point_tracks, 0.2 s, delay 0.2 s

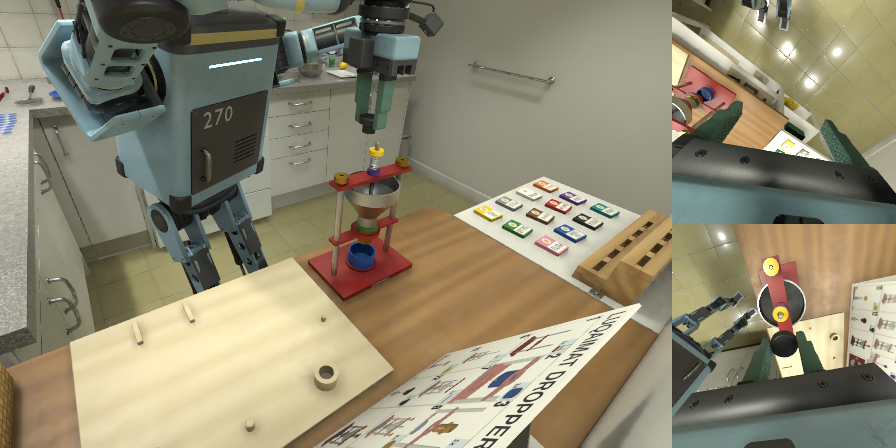R 56 -172 547, -7 83 56, 59 48 -65, 34. L 98 -377 819, -6 83 56, 48 -46 74, 110. Base. Camera 488, 6 -83 -56
0: (380.2, 31.2, 0.480)
1: (359.0, 111.8, 0.565)
2: (381.1, 121.2, 0.530)
10: (382.7, 7.6, 0.752)
11: (385.6, 63.3, 0.867)
12: (364.2, 69.9, 0.771)
base: (0.000, 0.000, 0.000)

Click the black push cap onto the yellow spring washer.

0: (383.7, 35.5, 0.488)
1: (364.7, 115.2, 0.570)
2: (382.2, 122.7, 0.542)
10: (382.4, 7.3, 0.751)
11: (385.5, 63.2, 0.866)
12: (363.9, 69.7, 0.770)
